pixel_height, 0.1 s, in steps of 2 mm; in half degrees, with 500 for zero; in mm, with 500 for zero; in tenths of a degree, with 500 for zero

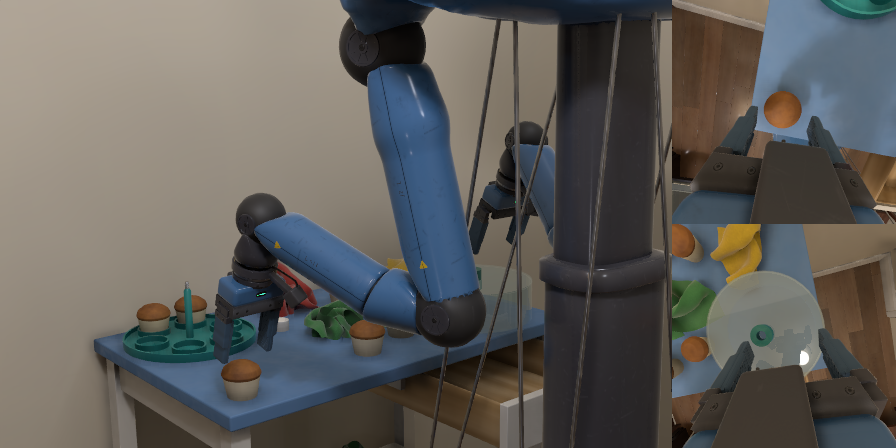R 298 435 1897, -22 92 32, 83 0 56, 94. L -158 497 1482, -18 96 22, 77 0 64, 72. Base. Camera 1401, -1 20 98, 100 3 0

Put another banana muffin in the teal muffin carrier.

R493241483 L242347451499500499500 B500500500
